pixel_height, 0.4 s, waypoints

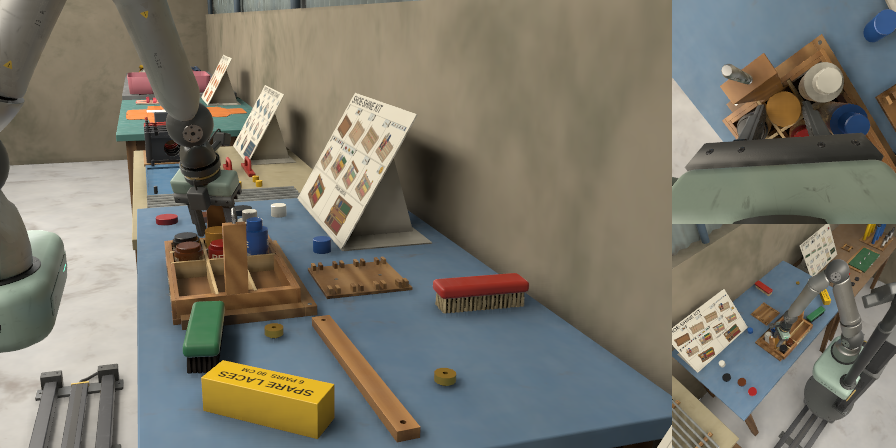R -220 373 1234, 10 93 36, 97 0 -25, 53. Base. Camera 441, 0 28 96, 100 0 0

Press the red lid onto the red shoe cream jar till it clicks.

R212164187499501500500 B500500500
